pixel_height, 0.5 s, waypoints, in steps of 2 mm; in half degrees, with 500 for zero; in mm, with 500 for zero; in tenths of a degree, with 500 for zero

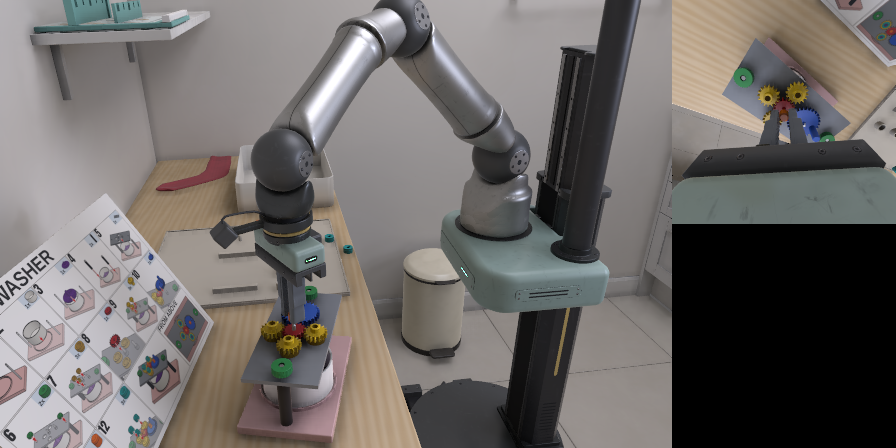R -73 421 614, 0 100 0, -58 0 81, 13. Base. Camera 1372, -1 42 91, 100 3 0

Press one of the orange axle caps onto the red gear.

R292312473500500500487 B500500500
